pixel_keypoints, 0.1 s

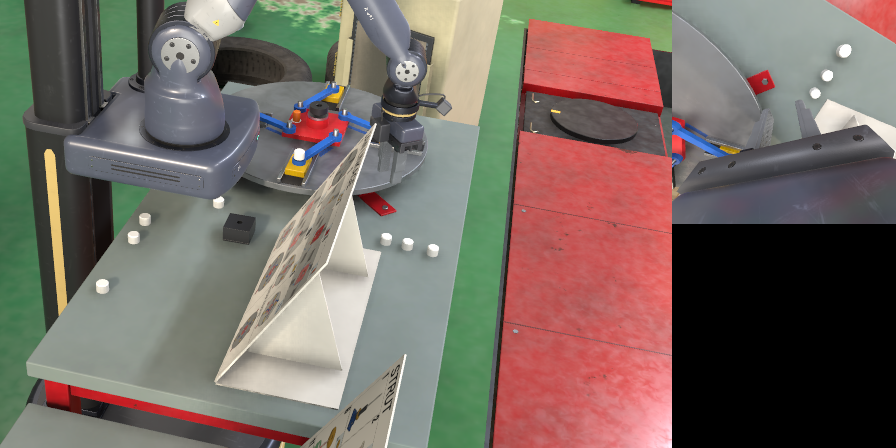R 101 -99 1768, -10 82 56, 47 54 -70, 35. Base. Camera 1011, 9 -83 -56

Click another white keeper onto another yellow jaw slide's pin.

R589355499571428498587450498 B500500500
